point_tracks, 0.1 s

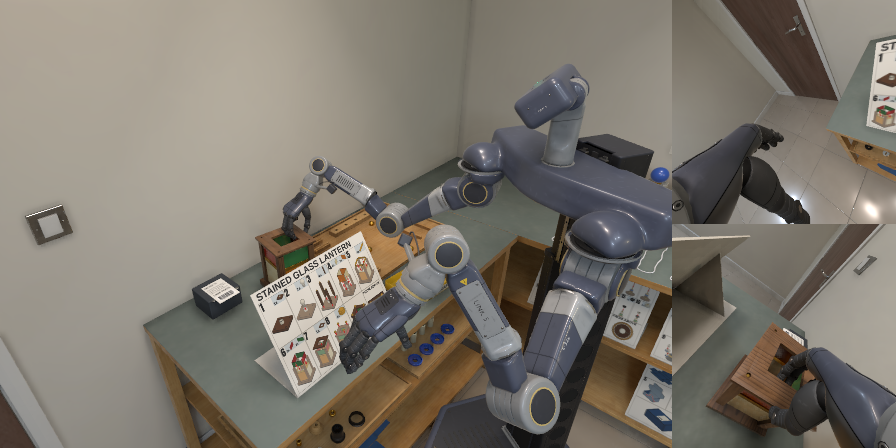R -127 30 1492, 3 88 48, -81 30 -50, 34, tips 15 21 124, 24 69 126, 6 70 125, -10 42 56, -22 41 51. L 75 231 801, 5 87 49, 96 -17 20, 96, tips 15 12 123, 21 -106 124, 4 -106 125, -13 -107 122, -28 -104 102. Base. Camera 963, -4 -87 -49
0: (295.1, 200.1, 1.434)
1: (304.3, 229.5, 1.505)
2: (290.8, 234.3, 1.478)
3: (0.015, 0.021, 0.124)
4: (0.024, 0.069, 0.126)
5: (0.006, 0.070, 0.125)
6: (-0.010, 0.042, 0.056)
7: (-0.022, 0.041, 0.051)
10: (375.7, 297.8, 0.742)
11: (405.3, 342.0, 0.813)
12: (345.4, 356.4, 0.790)
13: (0.015, 0.012, 0.123)
14: (0.021, -0.106, 0.124)
15: (0.004, -0.106, 0.125)
16: (-0.013, -0.107, 0.122)
17: (-0.028, -0.104, 0.102)
base: (0.000, 0.000, 0.000)

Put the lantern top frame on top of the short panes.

0: (295.3, 201.4, 1.436)
1: (302.7, 231.4, 1.503)
2: (292.9, 234.9, 1.484)
3: (0.018, 0.039, 0.120)
4: (0.023, 0.060, 0.124)
5: (0.006, 0.060, 0.122)
6: (-0.010, 0.043, 0.055)
7: (-0.021, 0.041, 0.051)
10: (375.6, 297.8, 0.742)
11: (405.2, 342.0, 0.813)
12: (345.4, 356.4, 0.790)
base: (0.000, 0.000, -0.001)
